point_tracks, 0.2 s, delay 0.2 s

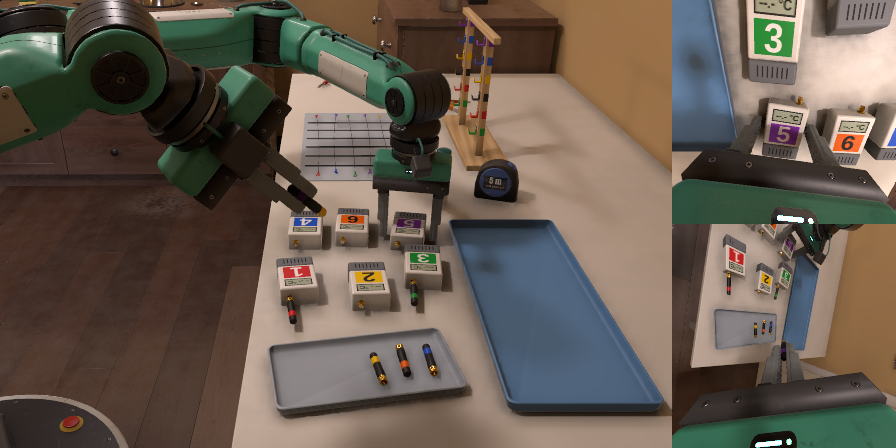R -37 -29 643, 61 47 64, 62 -78 -2, 8. L 111 8 1043, -1 88 47, -98 -9 15, 66. Camera 506, 0 -89 -46
0: (202.0, 120.2, 0.566)
1: (286.5, 203.4, 0.643)
2: (304.9, 180.2, 0.642)
10: (412.3, 155.5, 0.987)
11: (379.6, 225.9, 1.049)
12: (435.5, 230.9, 1.036)

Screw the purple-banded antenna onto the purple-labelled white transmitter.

0: (202.0, 120.3, 0.566)
1: (289.3, 200.3, 0.643)
2: (302.4, 183.7, 0.642)
10: (412.1, 155.4, 0.987)
11: (388.4, 226.7, 1.047)
12: (427.1, 229.8, 1.038)
